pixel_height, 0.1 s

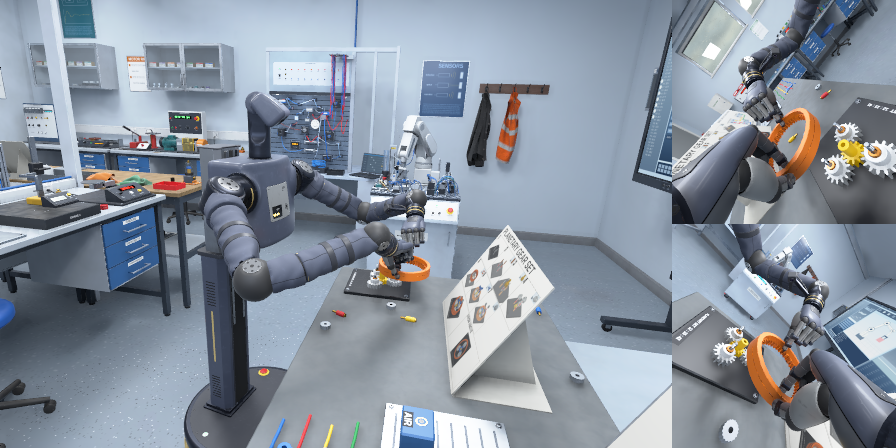R 195 451 1068, 31 93 20, 37 -32 87, 0, tips 15 35 124, 17 54 125, 6 45 63, -10 43 56, -22 42 51. L 253 451 1204, 7 93 -36, 38 31 87, 0, tips 15 -37 124, 16 -56 126, 6 -45 63, -10 -43 56, -22 -42 51. Base. Camera 562, 1 28 96, 100 -3 0

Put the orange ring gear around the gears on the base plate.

R392268110500494500501t501509497i502489496m500500500r500500500l501499501 L401252111500494500501t501490496i502513495m500500500r500500500l501501500 B500500500
